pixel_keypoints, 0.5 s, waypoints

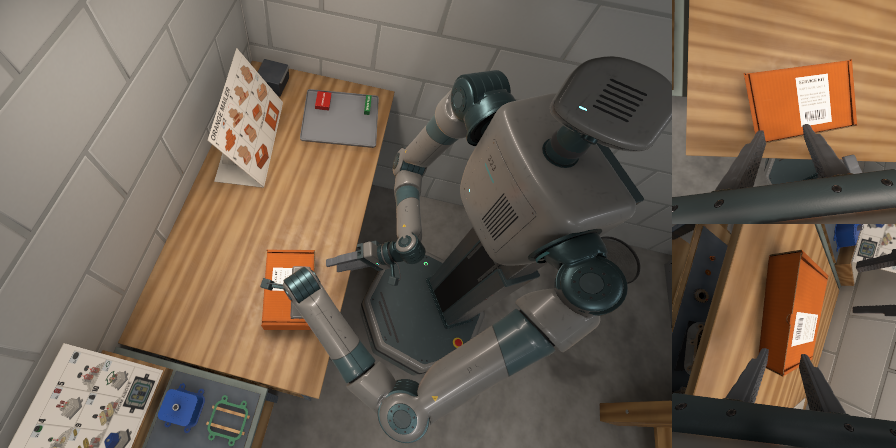R -2 132 1276, -84 24 49, -55 -36 -75, 50. L -106 217 1157, -11 29 95, 1 -96 29, 60. Base. Camera 1329, 4 -43 -90

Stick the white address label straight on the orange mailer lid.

R533542495506558495494548495 L464615475462599478461641479 B500500500
